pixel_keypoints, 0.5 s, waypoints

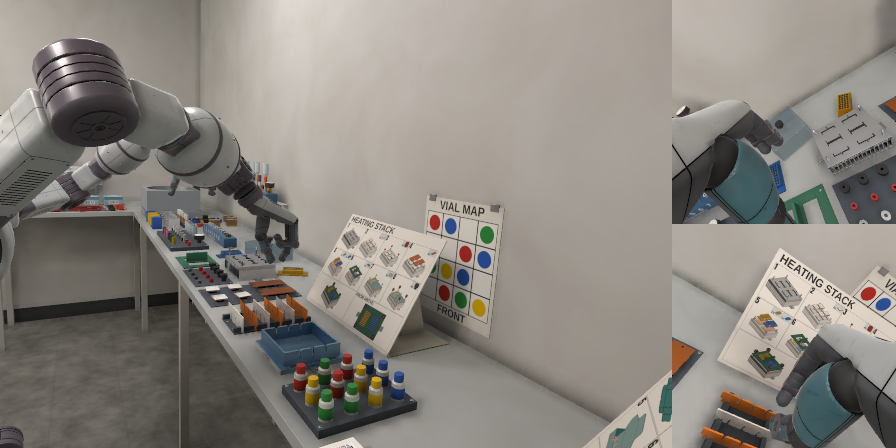R -151 84 1167, 0 98 20, 91 -8 40, 3, tips 22 39 152, 25 70 153, 8 54 92. L -514 -118 1594, -5 99 16, -84 4 -55, 119, tips 22 14 152, 30 -130 154, 6 -130 154. Base. Camera 458, 5 -99 -16

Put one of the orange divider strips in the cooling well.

R453496514452562517457561513t500503501i499505502m500501501 L357399500336450500376449500 B500500500
